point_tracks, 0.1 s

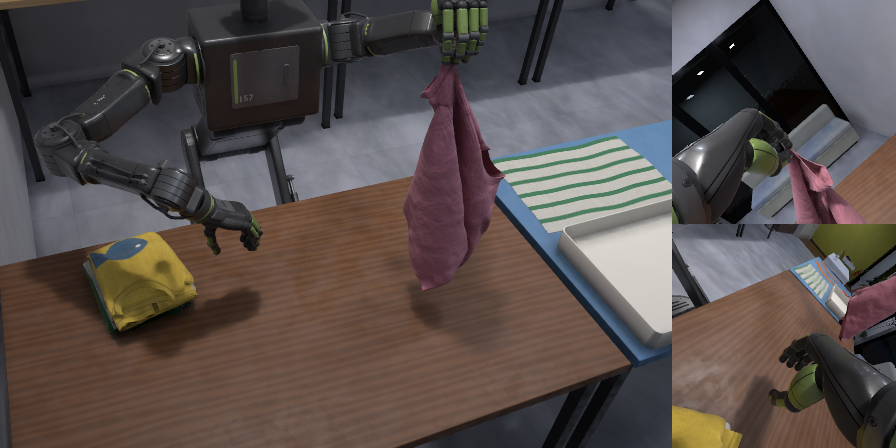R -214 40 1402, -5 73 68, 86 -32 41, 45, tips 15 17 125, 21 77 126, 4 77 125, -13 78 121, -27 79 109. L 182 -272 1123, 1 97 23, -13 -22 97, 0, tips 15 -43 122, 21 -56 125, 4 -55 124, -12 -52 121, -28 -54 110. Base. Camera 1138, 6 -73 -68
0: (226.1, 197.8, 1.321)
1: (214.8, 248.0, 1.389)
2: (244.3, 237.3, 1.415)
3: (0.015, 0.017, 0.125)
4: (0.021, 0.077, 0.126)
5: (0.004, 0.077, 0.125)
6: (-0.013, 0.078, 0.121)
7: (-0.027, 0.079, 0.109)
10: (449.2, -21.8, 1.096)
11: (445.2, 56.0, 1.133)
12: (448.7, 55.9, 1.114)
13: (0.015, -0.043, 0.122)
14: (0.021, -0.056, 0.125)
15: (0.004, -0.055, 0.124)
16: (-0.012, -0.052, 0.121)
17: (-0.028, -0.054, 0.110)
base: (0.000, 0.000, 0.000)

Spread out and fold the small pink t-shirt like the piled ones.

0: (225.0, 198.2, 1.320)
1: (214.1, 248.3, 1.389)
2: (243.4, 237.7, 1.415)
3: (0.015, 0.016, 0.125)
4: (0.021, 0.078, 0.126)
6: (-0.013, 0.079, 0.121)
7: (-0.027, 0.080, 0.109)
10: (447.6, -21.8, 1.095)
11: (443.9, 56.1, 1.132)
12: (447.3, 56.0, 1.112)
13: (0.016, -0.047, 0.120)
14: (0.021, -0.052, 0.123)
15: (0.004, -0.054, 0.124)
16: (-0.012, -0.053, 0.121)
base: (0.000, 0.000, -0.001)
